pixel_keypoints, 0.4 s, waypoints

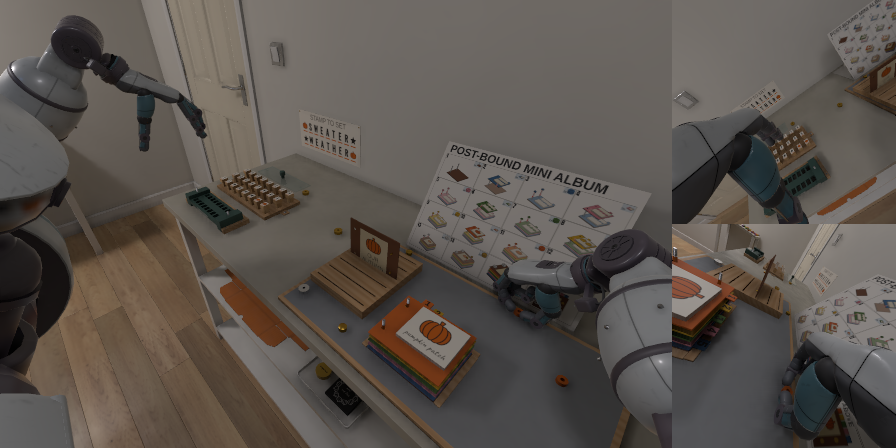R 384 189 702, 1 81 58, -47 -51 72, 3, tips 23 40 134, 27 71 136, 9 54 80. L -415 -220 842, 3 83 55, -76 38 -53, 119, tips 21 14 152, 30 -130 154, 6 -130 154. Base. Camera 1353, -3 -83 -55

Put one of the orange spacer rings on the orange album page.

R697566495681632499674624492t502512495i502489494m500502498 L323296500 B500500500
